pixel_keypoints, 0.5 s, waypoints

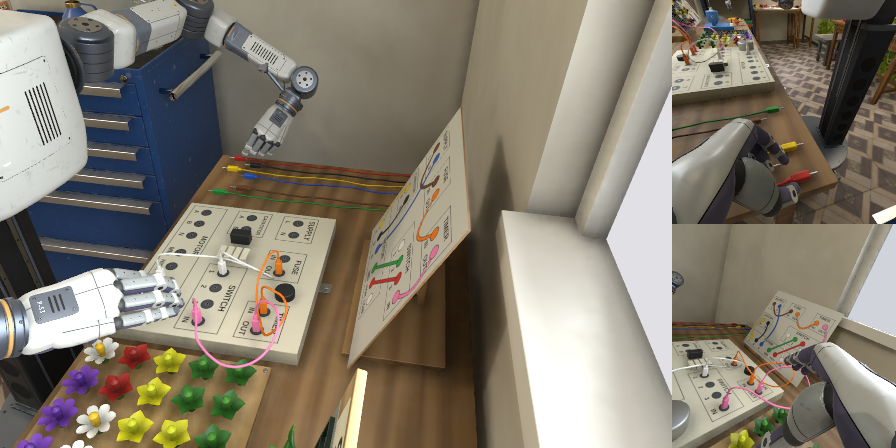R -260 109 639, 21 36 91, 84 -54 2, 96, tips 15 -12 123, 21 106 124, 4 106 125, -13 107 122, -28 104 102. L -227 -191 1302, -61 58 54, 16 -58 80, 14, tips 15 -27 124, 15 -67 126, 7 -44 74, -10 -40 66, -21 -39 60. Base. Camera 661, 2 -80 -60

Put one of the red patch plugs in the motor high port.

R227593500t500500500i500500500r500500500 L435353514408393508405400513t500496500i500506500m500500500r500500500l501500500 B500500500
